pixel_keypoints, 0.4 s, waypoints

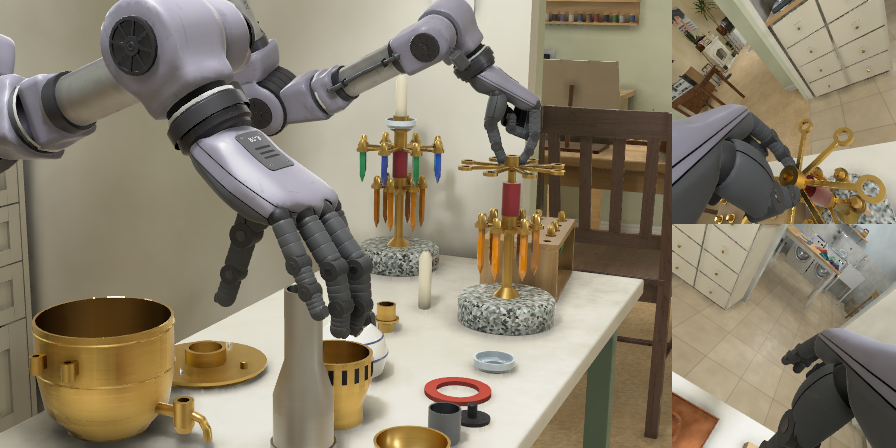R -35 61 804, -1 98 22, 88 11 -45, 96, tips 15 -12 123, 26 105 124, 5 106 125, -16 106 122, -40 102 103. L 269 -105 1588, 0 97 22, -100 0 -1, 7, tips 14 -31 124, 22 -61 125, 5 -45 63, -12 -43 55, -28 -40 51. Base. Camera 506, 1 -98 -22

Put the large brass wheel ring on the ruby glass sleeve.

R453386500 L678288501668405501680405501t506478492i498521491m500501501r500501501l500500500
